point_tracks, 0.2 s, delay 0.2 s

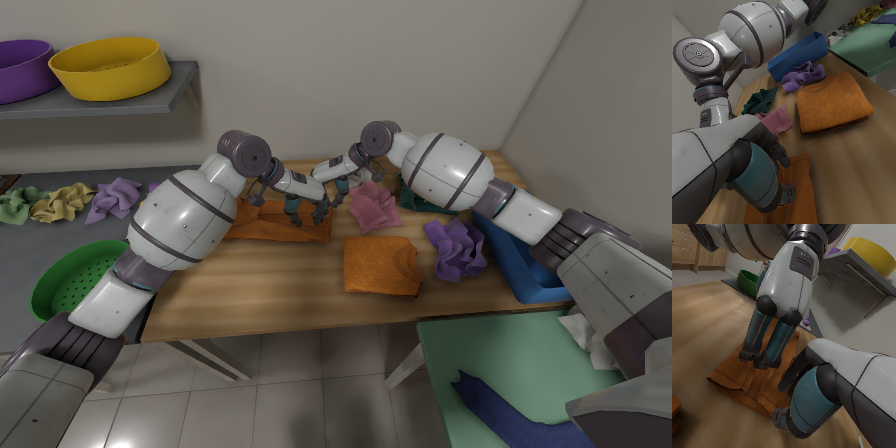R -27 -68 788, -9 62 78, -99 -13 -1, 27, tips 21 34 153, 30 81 154, 6 82 155. L -77 -12 708, -5 62 78, -94 23 -25, 27, tips 21 -34 154, 30 -81 155, 6 -82 155. Base. Head -14 51. Camera 617, 0 -63 -78
0: (328.9, 169.3, 0.695)
1: (333.6, 201.4, 0.788)
2: (318.2, 199.3, 0.788)
3: (0.021, 0.034, 0.153)
4: (0.030, 0.081, 0.154)
5: (0.006, 0.082, 0.155)
10: (304.9, 185.8, 0.614)
11: (298.0, 220.5, 0.702)
12: (314.9, 216.5, 0.714)
13: (0.021, -0.034, 0.154)
14: (0.030, -0.081, 0.155)
15: (0.006, -0.082, 0.155)
base: (0.000, 0.000, 0.000)
head: (-0.247, 0.894)

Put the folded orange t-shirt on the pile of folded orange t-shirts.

0: (329.2, 169.9, 0.697)
1: (333.6, 201.9, 0.791)
2: (318.3, 199.9, 0.790)
5: (0.006, 0.081, 0.154)
10: (315.3, 190.8, 0.623)
11: (306.0, 223.7, 0.711)
12: (323.2, 221.2, 0.721)
14: (0.030, -0.082, 0.155)
